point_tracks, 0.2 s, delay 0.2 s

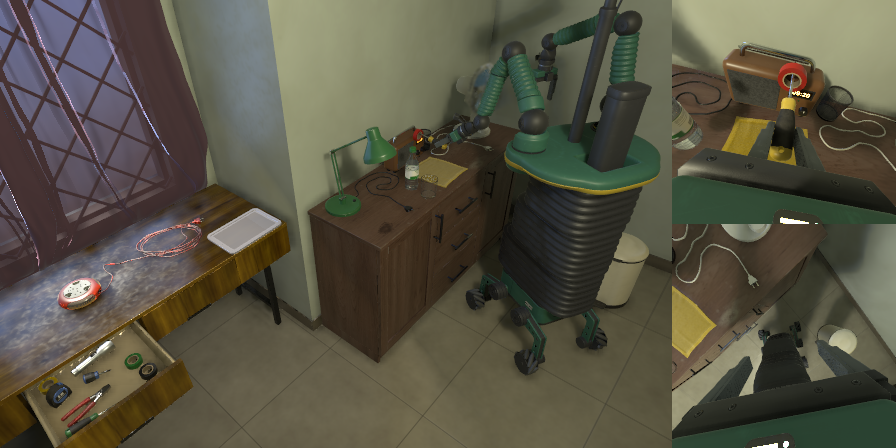R 954 -586 2148, 7 80 59, 95 -24 21, 110. L 517 -402 2270, -53 23 82, 68 -47 57, 33. Base. Camera 2002, -6 -80 -59
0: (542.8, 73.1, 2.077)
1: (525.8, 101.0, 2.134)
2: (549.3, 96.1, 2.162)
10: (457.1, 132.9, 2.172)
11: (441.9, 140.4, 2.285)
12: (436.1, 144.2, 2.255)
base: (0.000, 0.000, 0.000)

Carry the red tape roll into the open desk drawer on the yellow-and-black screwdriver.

0: (543.0, 73.1, 2.076)
1: (525.9, 101.0, 2.133)
2: (549.4, 96.1, 2.161)
10: (458.2, 132.4, 2.167)
11: (439.9, 138.5, 2.269)
12: (437.6, 139.9, 2.257)
